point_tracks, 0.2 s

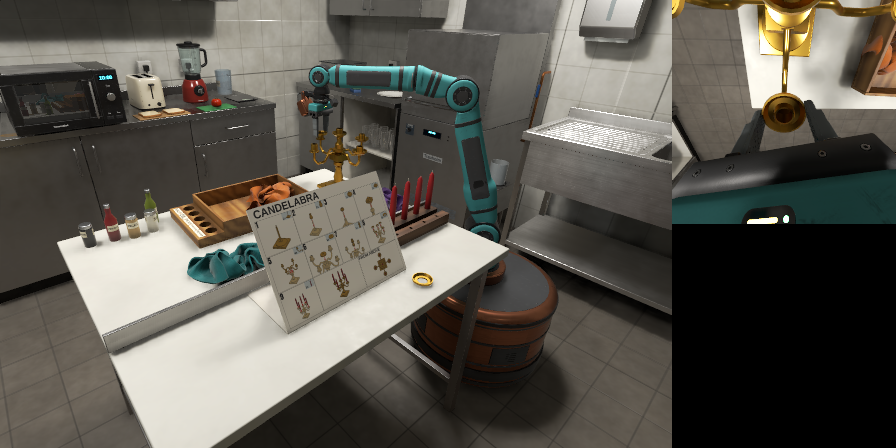R -65 -393 1675, -2 88 47, -58 37 -73, 55. Base. Camera 663, 2 -88 -47
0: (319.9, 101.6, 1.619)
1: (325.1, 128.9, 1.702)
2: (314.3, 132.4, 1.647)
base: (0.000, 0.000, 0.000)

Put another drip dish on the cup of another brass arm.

0: (319.7, 103.2, 1.621)
1: (324.3, 130.6, 1.701)
2: (314.9, 133.8, 1.653)
